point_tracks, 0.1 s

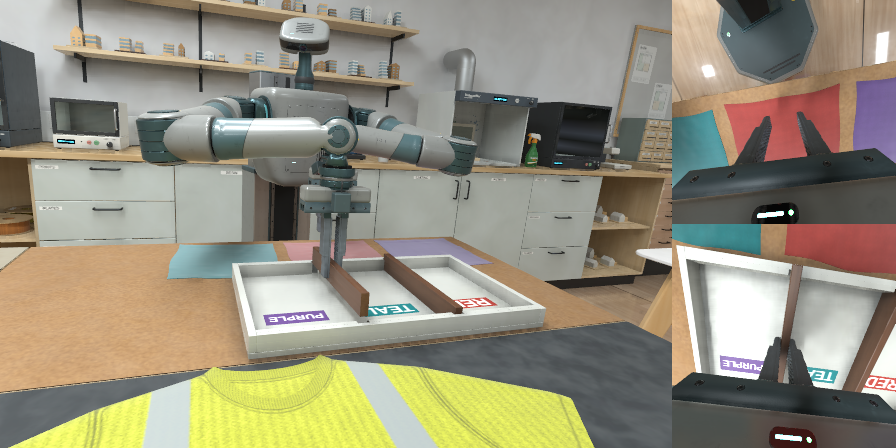R -9 91 821, -6 98 19, 95 0 31, 13. L -18 9 1188, -7 97 23, 96 0 28, 48. Base. Camera 343, 6 -97 -23
0: (333.7, 209.3, 0.799)
1: (322.3, 269.7, 0.816)
2: (338.4, 269.1, 0.827)
10: (331.5, 184.4, 1.160)
11: (340.2, 226.1, 1.198)
12: (317.1, 226.2, 1.179)
base: (0.000, 0.000, 0.000)

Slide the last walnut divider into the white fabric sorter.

0: (333.0, 211.3, 0.801)
1: (325.1, 271.2, 0.822)
2: (334.8, 270.8, 0.828)
10: (331.5, 184.4, 1.160)
11: (340.2, 226.1, 1.198)
12: (317.2, 226.2, 1.179)
